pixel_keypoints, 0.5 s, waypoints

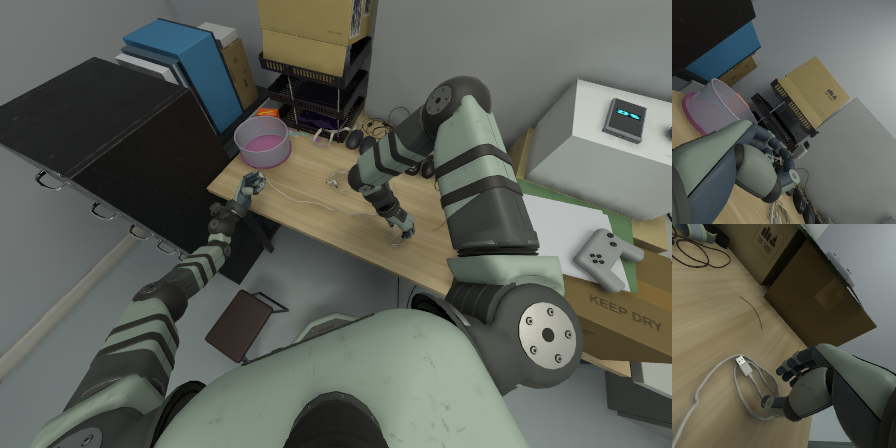R 201 11 720, 4 41 91, 90 38 -21, 31, tips 13 18 104, 17 61 106, 4 62 105, -10 63 102. L -214 -143 683, 91 -38 -13, 29 84 -45, 0, tips 14 -32 91, 16 -42 92, 5 -38 53, -8 -36 47. Camera 1445, 0 -48 -88

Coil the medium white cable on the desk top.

R573477499553512479566496518t500498500i500501500m500500500r500500500 L396452499430432499429425499t503484490i503514490r500501501
